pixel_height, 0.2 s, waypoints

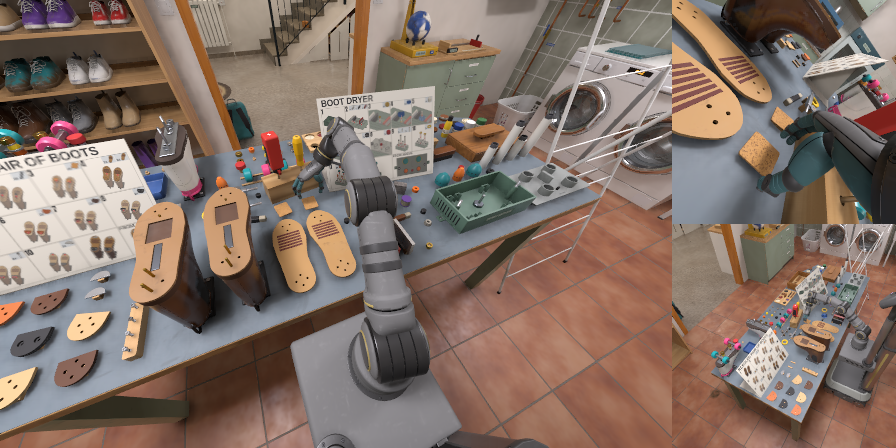R -86 506 562, -2 100 -1, -93 -3 -36, 59, tips 13 3 104, 18 75 106, 3 75 105. Base. Head -22 50. Camera 552, 0 77 64, 100 0 0

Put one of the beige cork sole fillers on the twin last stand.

R308195031500498500499t500500500i500500499m500500500 B500500500 E500500
